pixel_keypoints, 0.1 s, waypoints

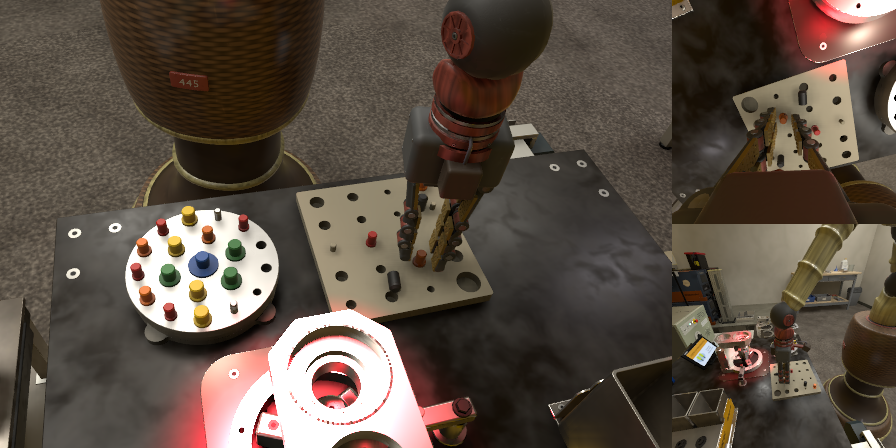R 100 24 644, -8 64 76, -100 -6 -6, 24. Base. Camera 547, 8 -64 -76

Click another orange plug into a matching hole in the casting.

R607430514592539511575538513 B500501500
